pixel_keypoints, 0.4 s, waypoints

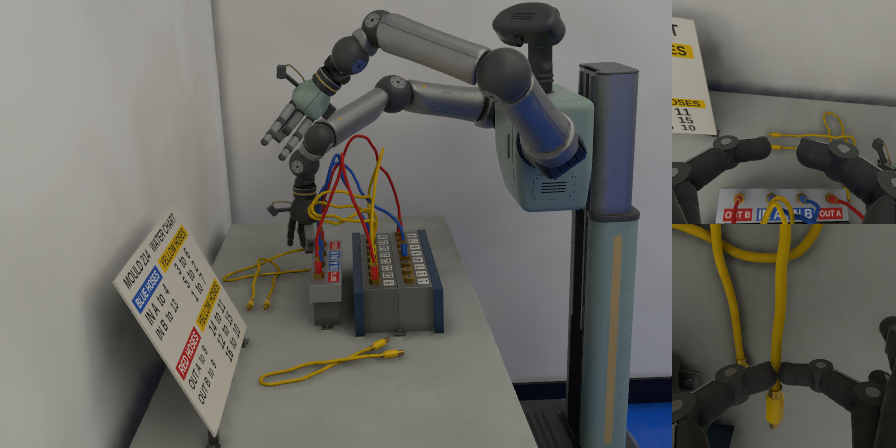R -78 68 2081, 0 94 34, -29 -33 90, 0, tips 0 -14 129, 23 78 145, 0 3 131, -23 76 145. L -126 -183 1702, -67 67 32, 4 -40 92, 17, tips 0 18 129, 23 -103 129, 0 -17 131, -23 -102 129. Base. Camera 726, -5 -95 -30

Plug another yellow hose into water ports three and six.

R468469500471538498468533502t500509494i500500500m500486490r500501500 L477308500441364502439374498t500501501i500501500m500500500r500500500 B500500500
